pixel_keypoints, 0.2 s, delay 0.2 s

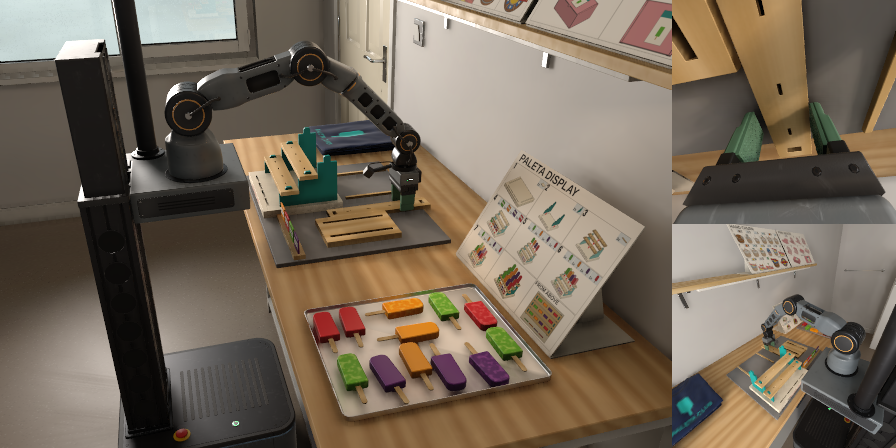R 190 -66 1763, 1 89 46, -26 -45 86, 59. Base. Camera 775, -1 -89 -45

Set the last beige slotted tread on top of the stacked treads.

R565406513568474510557455514 B500500500
